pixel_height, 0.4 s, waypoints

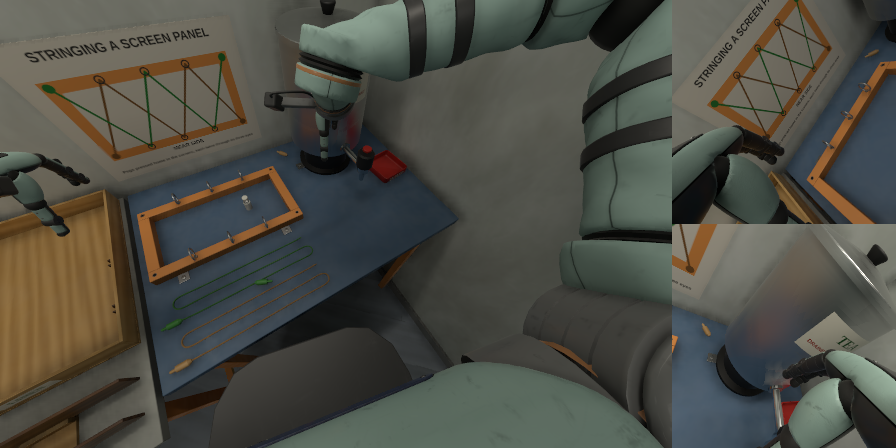R -1 299 387, -1 100 0, 12 0 99, 81, tips 13 -10 103, 20 89 104, 5 90 105. L -393 297 208, 0 100 0, 30 0 -96, 81, tips 13 10 103, 18 -89 104, 3 -90 105. Head -17 49. Camera 532, 4 85 52, 100 -5 0

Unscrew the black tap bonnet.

R372132231499551500500t500500500i500500500 L070201235500500500500
